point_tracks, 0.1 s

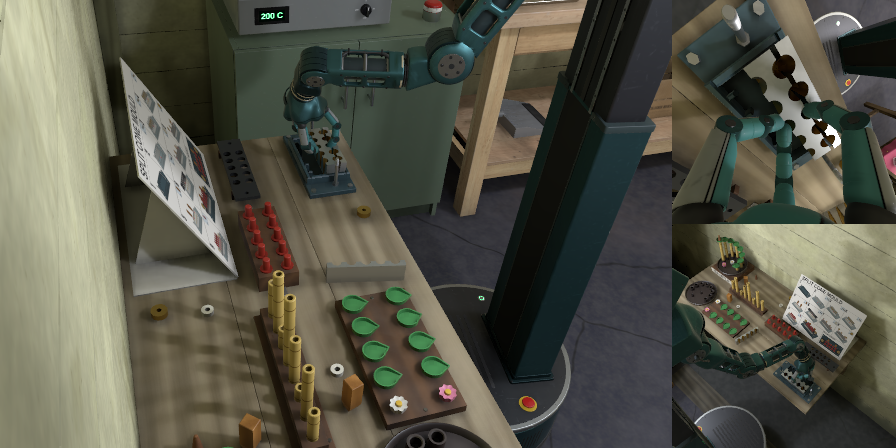R -47 -174 1567, 18 73 66, 70 38 -61, 16, tips 0 -9 147, 30 17 153, -5 3 145. Base. Camera 1741, 6 -77 -64
0: (303.3, 102.8, 1.487)
1: (309.2, 144.5, 1.578)
2: (319.9, 149.4, 1.556)
3: (0.000, -0.009, 0.147)
4: (0.030, 0.017, 0.153)
5: (-0.005, 0.003, 0.145)
base: (0.000, 0.000, 0.000)

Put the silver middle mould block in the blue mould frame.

0: (303.7, 98.6, 1.480)
1: (311.6, 141.6, 1.567)
2: (318.2, 144.7, 1.553)
3: (0.000, -0.005, 0.145)
4: (0.032, 0.019, 0.153)
5: (-0.002, 0.001, 0.143)
